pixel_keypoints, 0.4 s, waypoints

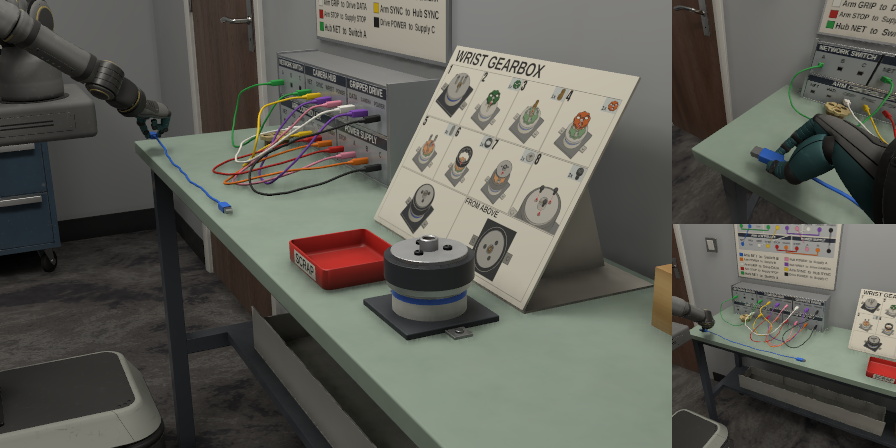R -400 -198 1989, -17 63 76, 91 -19 36, 4, tips 15 27 104, 13 49 106, 5 38 53. Base. Camera 1224, -4 -95 -30

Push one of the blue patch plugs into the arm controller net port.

R332299503332359505340357503t500512496i502487496m500500499 B500500500
